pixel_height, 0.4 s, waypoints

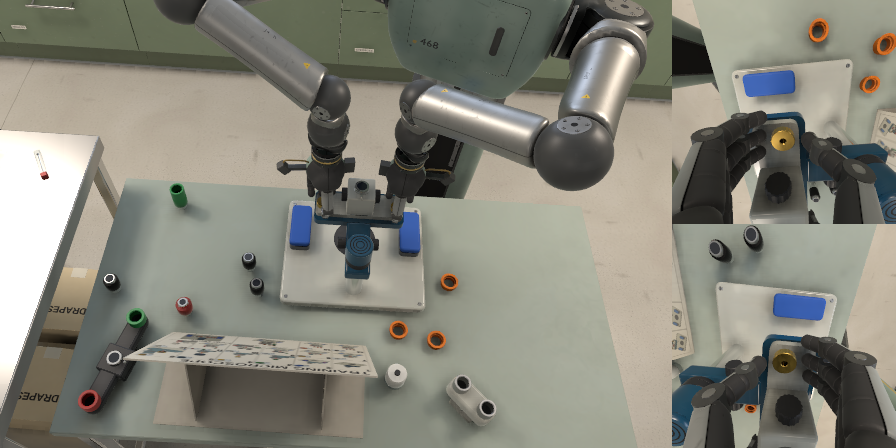R 22 995 697, -1 100 -1, -14 1 99, 40, tips 0 -29 145, 23 28 147, 0 28 147, -23 28 147. L 182 995 690, 0 100 0, -21 0 -98, 40, tips 0 29 145, 23 -28 147, 0 -28 147, -23 -28 147. Base. Camera 1182, 4 84 54, 100 -5 0

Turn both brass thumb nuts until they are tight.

R329192187500500500499t500501500i500500500m500501500r500499500 L405199187500500500501t500499500i500500500m500500500r500500500 B500500500
